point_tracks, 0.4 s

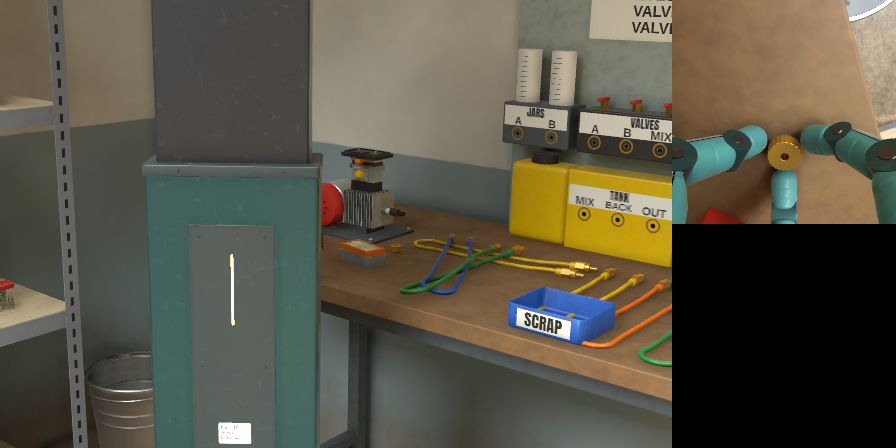R -156 37 1866, -1 97 24, -100 -3 6, 28, tips 0 -22 152, 19 11 152, -19 11 152. Base. Camera 505, 1 -97 -24
0: (254.3, 181.5, 1.837)
1: (267.0, 242.1, 1.864)
2: (242.6, 241.4, 1.867)
3: (0.000, -0.022, 0.152)
4: (0.019, 0.011, 0.152)
5: (-0.019, 0.011, 0.152)
base: (0.000, 0.000, 0.000)

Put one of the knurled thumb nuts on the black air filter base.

0: (254.3, 181.5, 1.836)
1: (261.2, 242.0, 1.865)
2: (248.5, 241.6, 1.866)
3: (0.000, -0.015, 0.152)
4: (0.014, 0.008, 0.153)
5: (-0.015, 0.009, 0.152)
